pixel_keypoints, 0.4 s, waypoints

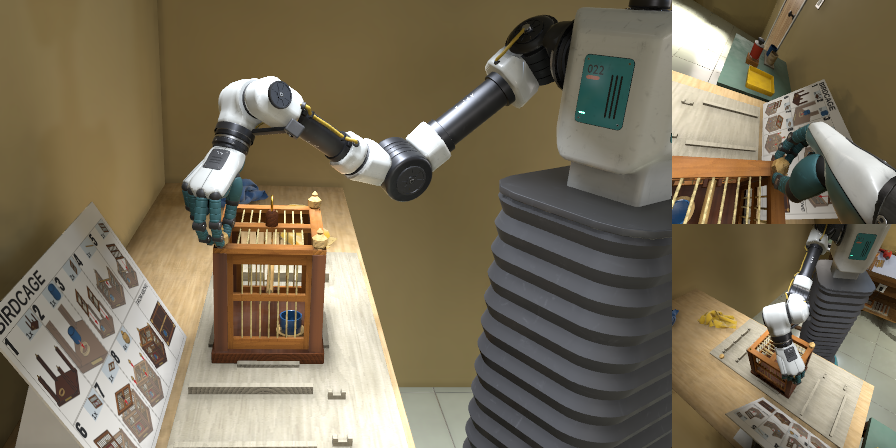R -185 18 1020, -5 94 35, -39 30 -87, 16, tips 15 31 124, 25 62 125, 6 63 124, -10 40 62, -21 40 55. Base. Camera 621, 5 -94 -34

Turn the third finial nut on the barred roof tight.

R383408499391514487378516512t504524492i497487495m500492497r500500497l500500497 B500500500
